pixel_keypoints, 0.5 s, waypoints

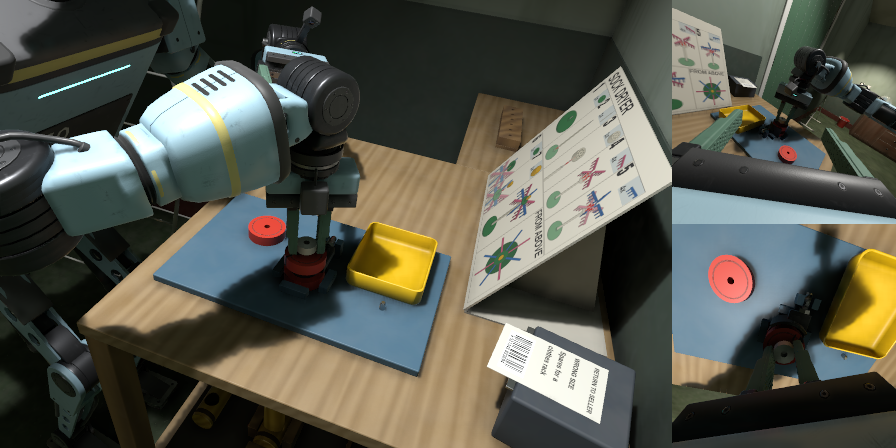R -40 26 640, -9 81 59, 99 -1 17, 26. L -50 -212 764, 22 65 -73, -94 -5 -34, 110. Camera 1317, 10 -80 -59

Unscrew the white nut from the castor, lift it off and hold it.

R475411499467533493473521505 L457259500
